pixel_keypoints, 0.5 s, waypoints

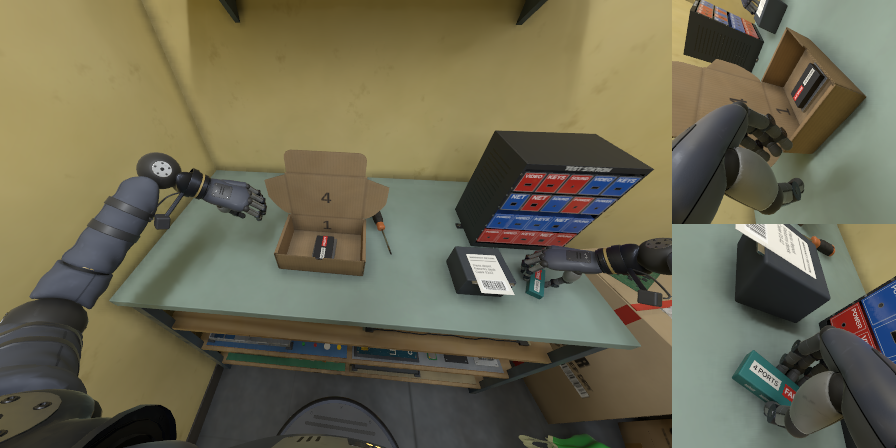R 558 155 623, 0 63 77, -85 -41 34, 29, tips 16 24 124, 21 68 126, 4 67 125, -13 67 122, -27 64 109. L -239 -24 623, 10 33 94, -99 -6 13, 34, tips 15 -23 124, 21 -71 125, 4 -71 125, -12 -71 121, -27 -74 109. Base. Head 7 46. Camera 571, 0 -70 -72

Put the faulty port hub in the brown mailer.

R746526429714570443699560436t500516496i499490497m500495499r500497499l500500500 L390457500t500500500i500500500r500500500l500500499 B500500500
